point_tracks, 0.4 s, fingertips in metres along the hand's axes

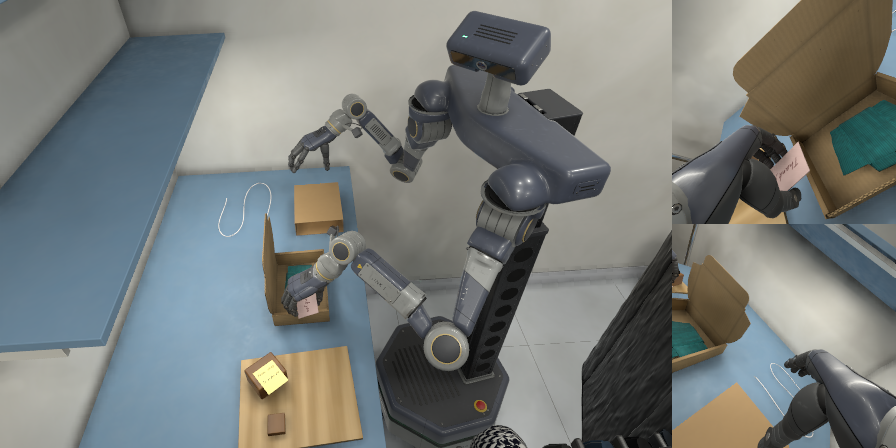R -81 -181 1411, -20 79 58, -90 9 -43, 96, tips 15 -12 123, 21 106 124, 4 106 125, -13 107 122, -28 104 102. L -81 207 1150, 3 75 67, 100 -8 4, 42, tips 16 -16 124, 21 -73 126, 4 -74 125, -12 -74 122, -27 -71 109. Base. Camera 1026, -3 -74 -67
0: (316.3, 133.2, 1.341)
1: (326.1, 166.4, 1.436)
2: (292.9, 167.6, 1.386)
3 thumb: (0.015, -0.012, 0.123)
4 index: (0.021, 0.106, 0.124)
5 middle: (0.004, 0.106, 0.125)
6 ring: (-0.013, 0.107, 0.122)
7 little: (-0.028, 0.104, 0.102)
10: (300.4, 271.0, 1.070)
11: (316.0, 300.7, 1.151)
12: (292.3, 302.7, 1.148)
13 thumb: (0.016, -0.016, 0.124)
14 index: (0.021, -0.073, 0.126)
15 middle: (0.004, -0.074, 0.125)
16 ring: (-0.012, -0.074, 0.122)
17 little: (-0.027, -0.071, 0.109)
base: (0.000, 0.000, 0.000)

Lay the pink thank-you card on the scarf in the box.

0: (316.3, 133.1, 1.341)
1: (326.0, 166.3, 1.436)
2: (292.9, 167.5, 1.386)
10: (297.2, 246.1, 1.140)
11: (311.9, 275.7, 1.222)
12: (290.0, 277.5, 1.219)
13 thumb: (0.016, -0.017, 0.124)
14 index: (0.021, -0.072, 0.125)
16 ring: (-0.012, -0.073, 0.122)
